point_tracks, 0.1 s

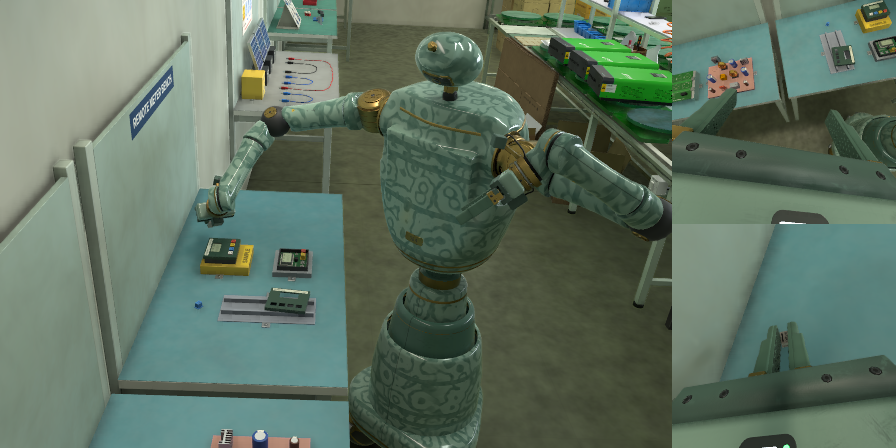R -398 -15 2046, -34 28 90, 91 -15 39, 11. L 259 -21 1288, -77 55 31, 28 -15 95, 110. Base. Camera 1774, 5 -88 -47
0: (215.5, 207.1, 1.938)
1: (204.1, 219.1, 2.040)
2: (213.7, 217.7, 2.052)
10: (517.0, 177.7, 1.251)
11: (467.7, 208.0, 1.350)
12: (462.2, 217.1, 1.227)
base: (0.000, 0.000, 0.000)

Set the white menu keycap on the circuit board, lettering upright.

0: (225.5, 207.8, 1.934)
1: (210.3, 221.2, 2.029)
2: (218.4, 219.2, 2.043)
10: (517.2, 177.5, 1.251)
11: (467.9, 207.8, 1.350)
12: (462.4, 216.9, 1.227)
